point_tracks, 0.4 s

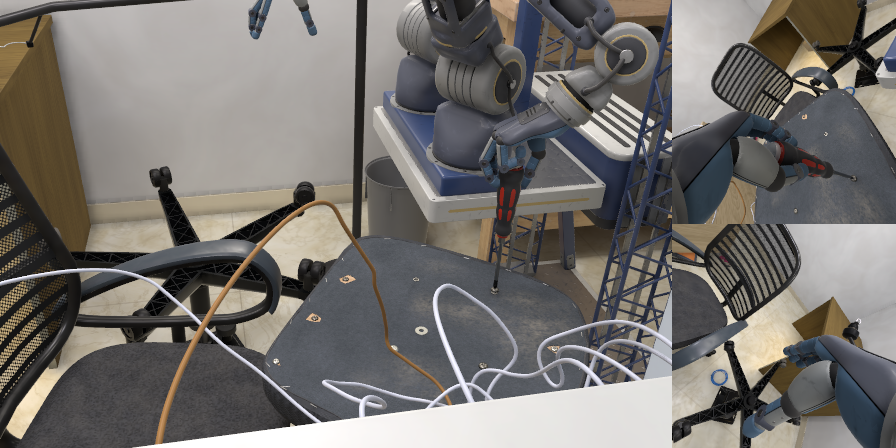R -91 -337 1221, 0 86 51, -98 9 -15, 81, tips 13 -10 103, 18 89 104, 3 90 105, -11 90 102. L 238 -62 959, -5 86 51, 99 10 -7, 21, tips 14 -20 104, 21 -52 105, 7 -55 105, -8 -36 47. Camera 1289, 1 -86 -51
0: (280.6, -41.8, 1.159)
1: (311.5, 29.1, 1.229)
2: (254.3, 31.7, 1.213)
3: (0.013, -0.010, 0.103)
4: (0.018, 0.089, 0.104)
5: (0.003, 0.090, 0.105)
6: (-0.011, 0.090, 0.102)
10: (524.1, 94.6, 0.898)
11: (522.7, 179.0, 0.958)
12: (492.9, 176.3, 0.960)
13: (0.014, -0.020, 0.104)
14: (0.021, -0.052, 0.105)
15: (0.007, -0.055, 0.105)
16: (-0.008, -0.036, 0.047)

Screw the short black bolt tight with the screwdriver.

0: (280.7, -41.7, 1.159)
1: (311.5, 29.2, 1.228)
2: (254.3, 31.7, 1.212)
10: (525.1, 96.3, 0.895)
11: (515.9, 181.9, 0.952)
12: (503.7, 173.7, 0.970)
13: (0.013, -0.042, 0.097)
14: (0.020, -0.050, 0.104)
15: (0.005, -0.038, 0.097)
